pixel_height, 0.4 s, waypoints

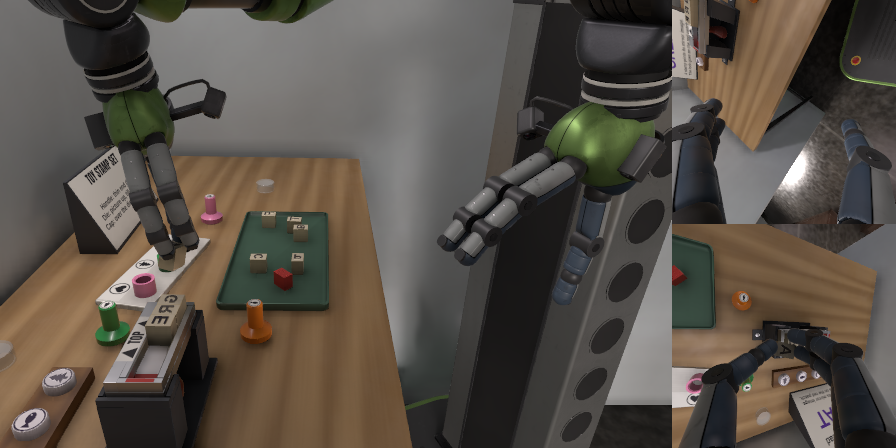R -147 226 420, 32 87 -38, 15 -45 -88, 13, tips 0 -16 145, 12 12 145, -12 17 147. L 160 213 355, -47 86 -20, 79 51 34, 126, tips 0 75 145, 12 -74 147, -12 -74 147. Base. Camera 370, 1 44 90, 100 -2 0

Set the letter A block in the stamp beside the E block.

R159265143503582476487t500504499i500500500m500492498 L519266156 B500500500
